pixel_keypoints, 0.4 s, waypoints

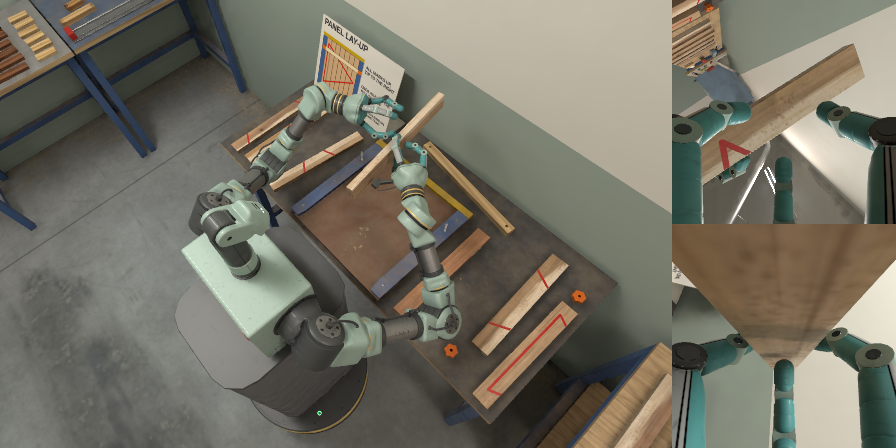R 189 -219 1175, -5 -88 47, 38 -45 -81, 33, tips 0 -33 147, 28 17 147, -6 4 138. L 166 -300 1219, 92 32 -21, 38 -84 40, 66, tips 0 41 147, 35 -21 147, -35 -21 147. Base. Camera 2163, -8 -47 -88

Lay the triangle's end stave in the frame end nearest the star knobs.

R575438497566389491573377502t499521492i482475488m500499500 L520328496563328496554361496t500500500i500500500m500500500 B500501500
